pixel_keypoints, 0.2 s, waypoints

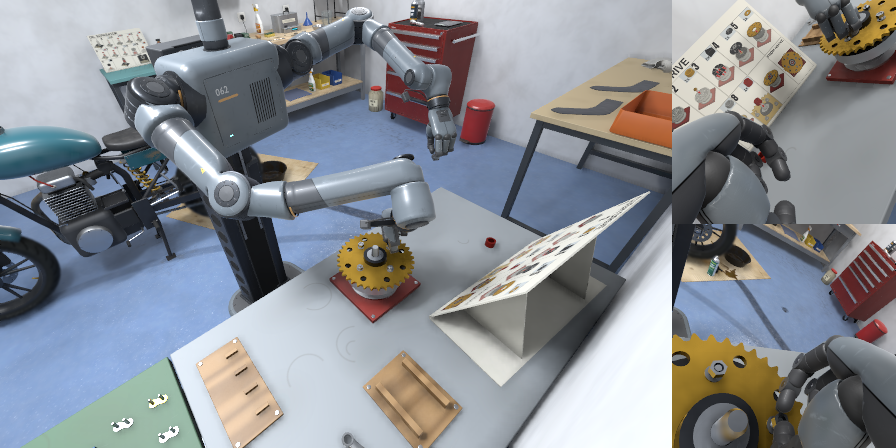R 136 50 780, 5 76 64, 0 -64 77, 1, tips 17 33 108, 25 56 109, 6 44 68, -13 41 61. L 301 -208 954, 5 75 66, -18 -64 75, 8, tips 17 -29 108, 25 -63 109, 6 -44 75, -13 -40 67. Base. Camera 668, -6 -75 -66

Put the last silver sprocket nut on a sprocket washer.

R556472500552532504552526497t501503499i500497498m500500500r500501500 L603341500594393503599402496t500500500i499500500m500500500r500500500 B500500500
